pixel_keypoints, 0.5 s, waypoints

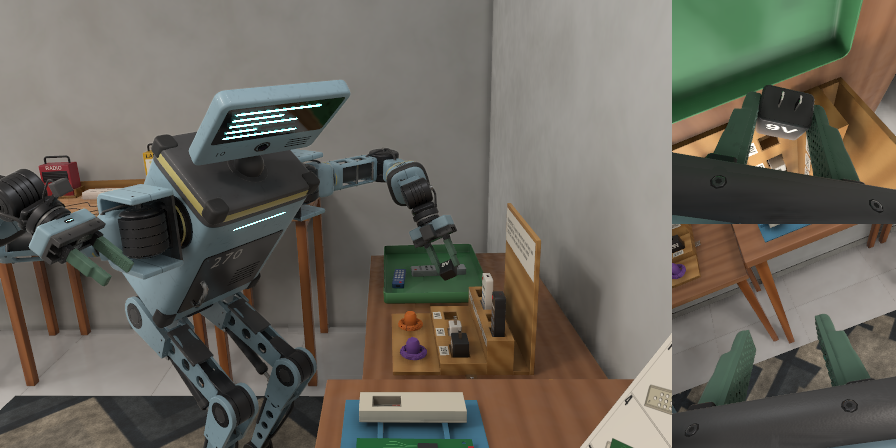R -366 76 933, 80 60 -5, -27 29 -92, 50. L 291 108 1481, 36 91 -19, 77 -41 -48, 38. Base. Camera 643, -5 -96 -29

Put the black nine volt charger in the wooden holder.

R223503500 L578520434611574443603578455 B500500500
